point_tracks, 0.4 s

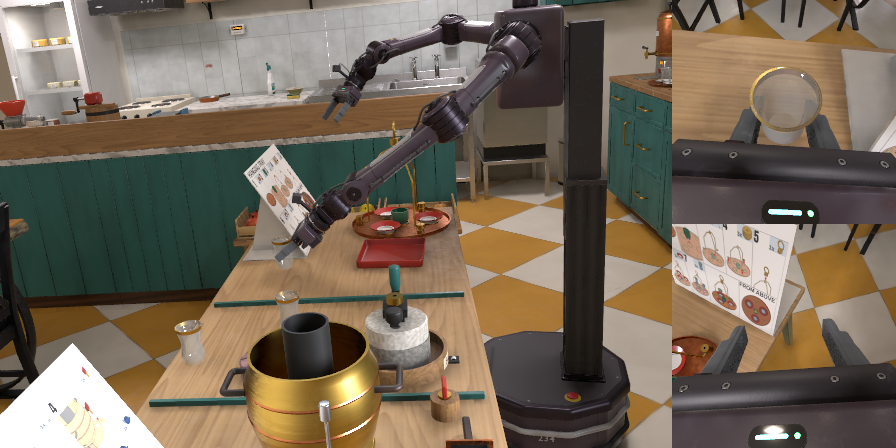R -16 -371 2250, -56 83 -8, -46 -23 86, 80. L -148 80 1773, -72 63 29, 11 -31 94, 42. Base. Camera 651, -10 -95 -30
0: (349.6, 88.4, 2.259)
1: (337.0, 117.6, 2.207)
2: (324.0, 115.1, 2.293)
10: (312.1, 224.7, 1.739)
11: (283.2, 248.3, 1.803)
12: (278.9, 256.3, 1.744)
base: (0.000, 0.000, 0.000)

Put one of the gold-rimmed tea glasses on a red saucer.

0: (349.7, 88.3, 2.259)
1: (337.1, 117.5, 2.207)
2: (324.1, 114.9, 2.293)
10: (325.1, 214.9, 1.741)
11: (299.1, 237.0, 1.818)
12: (291.8, 244.3, 1.764)
